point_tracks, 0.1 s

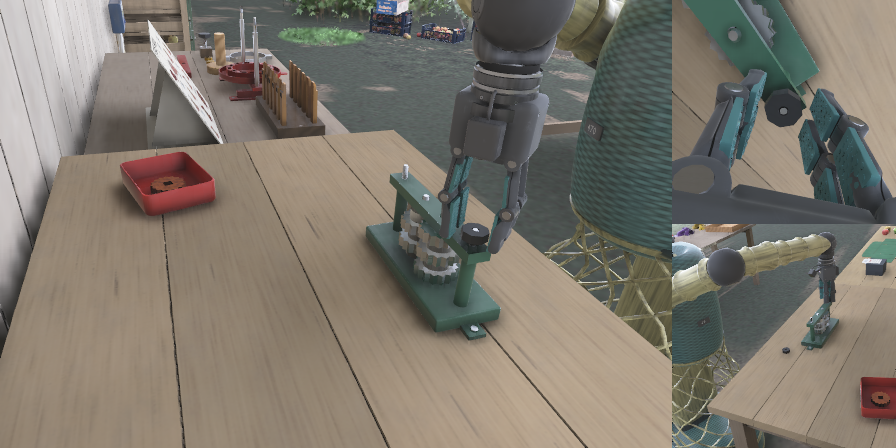R 159 -2 578, -4 86 50, 84 30 -45, 42. Base. Camera 418, 4 -86 -50
0: (497.2, 118.3, 0.518)
1: (450.4, 213.6, 0.592)
2: (503.6, 229.8, 0.565)
base: (0.000, 0.000, 0.000)

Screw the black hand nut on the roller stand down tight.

0: (497.6, 118.8, 0.518)
1: (448.3, 219.2, 0.581)
2: (503.9, 224.3, 0.576)
